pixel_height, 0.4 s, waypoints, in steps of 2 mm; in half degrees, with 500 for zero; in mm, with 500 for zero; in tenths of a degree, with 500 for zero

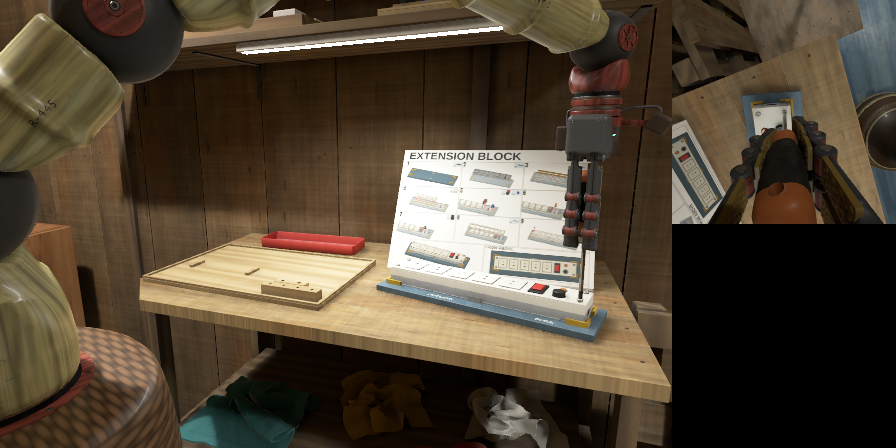R 376 172 677, 0 100 0, -65 0 -76, 27. Base. Camera 1130, 0 21 98, 100 2 0

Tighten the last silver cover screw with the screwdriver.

R585235477500603500473 B500500500
